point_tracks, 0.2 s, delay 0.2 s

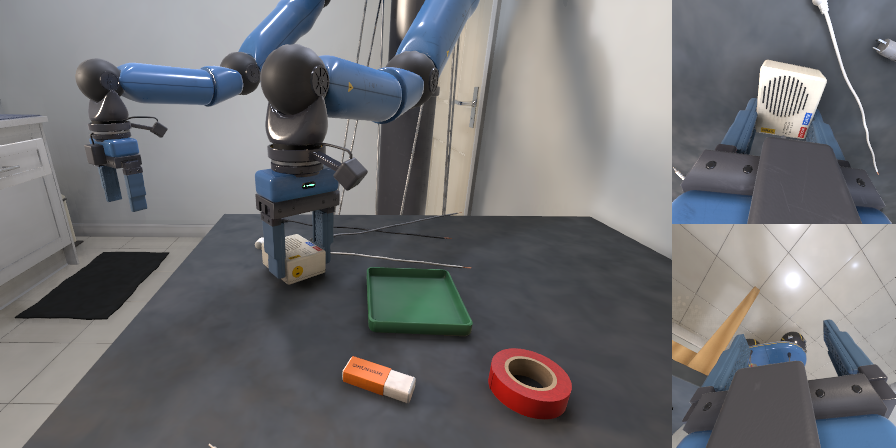R -426 -50 746, -1 93 36, -80 -22 56, 94. L -48 47 496, -1 93 36, 80 -21 56, 60. Camera 252, 1 -93 -36
0: (111.9, 138.1, 0.703)
1: (138.6, 203.8, 0.715)
2: (111.4, 193.5, 0.778)
10: (296.6, 170.0, 0.453)
11: (323.9, 250.5, 0.519)
12: (272.6, 266.1, 0.474)

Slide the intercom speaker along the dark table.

0: (111.9, 138.1, 0.704)
1: (138.6, 203.8, 0.715)
2: (111.4, 193.5, 0.778)
10: (299.6, 174.2, 0.459)
11: (332.1, 253.2, 0.524)
12: (269.4, 269.1, 0.479)
